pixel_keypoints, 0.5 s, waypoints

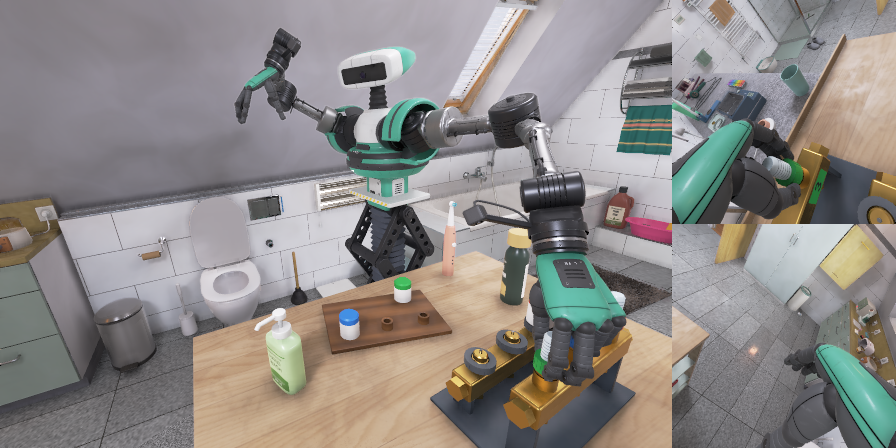R -212 -309 896, 7 94 34, -88 22 -41, 96, tips 15 -12 123, 21 106 124, 4 106 125, -13 107 122, -28 104 102. L 277 176 401, 6 94 34, 17 -35 92, 25, tips 16 -26 124, 24 -67 125, 6 -66 125, -10 -41 57, -22 -41 52. Base. Camera 1393, -7 -94 -34

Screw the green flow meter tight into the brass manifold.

R420272501 L729578502714683491708718509t500501500i500499500m500499500r500500501l500500500 B500500500
